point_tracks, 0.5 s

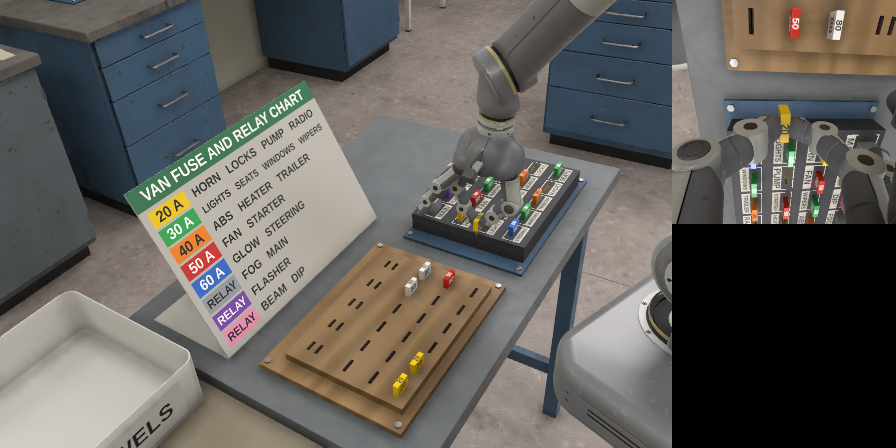R 254 -16 1181, 0 78 63, -82 -35 45, 1, tips 0 -13 174, 30 96 176, 0 12 177, -30 94 176. Camera 799, -9 -81 -58
0: (488.8, 156.7, 1.106)
1: (484.8, 216.3, 1.177)
2: (473.6, 212.0, 1.186)
3: (0.000, -0.013, 0.174)
4: (0.030, 0.096, 0.176)
5: (0.000, 0.012, 0.177)
6: (-0.030, 0.094, 0.176)

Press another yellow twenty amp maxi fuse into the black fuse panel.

0: (507.9, 125.9, 1.191)
1: (502.8, 182.8, 1.262)
2: (492.9, 179.3, 1.271)
3: (0.000, 0.018, 0.155)
5: (0.000, -0.037, 0.142)
